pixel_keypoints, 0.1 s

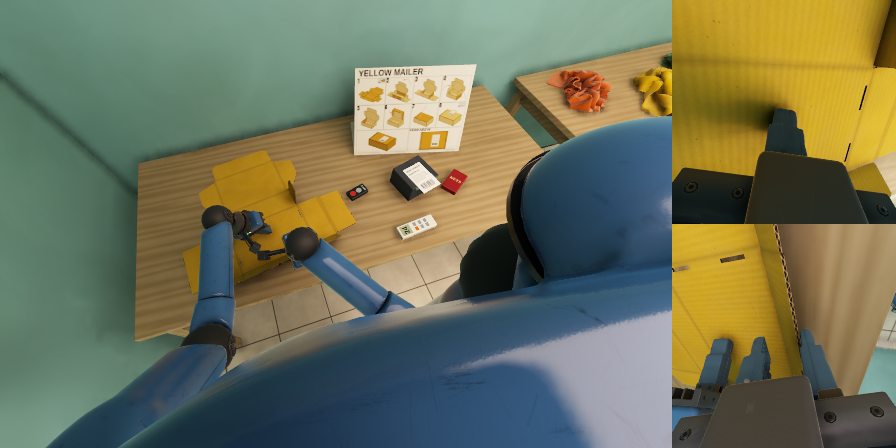R -127 87 822, -23 19 95, 39 92 -9, 33. L -231 18 915, 34 13 93, 84 -48 -24, 0. Base. Camera 831, 0 -48 -88

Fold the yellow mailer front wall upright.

R463510516453517508459537505 L408502506434508505429512505 B500500500
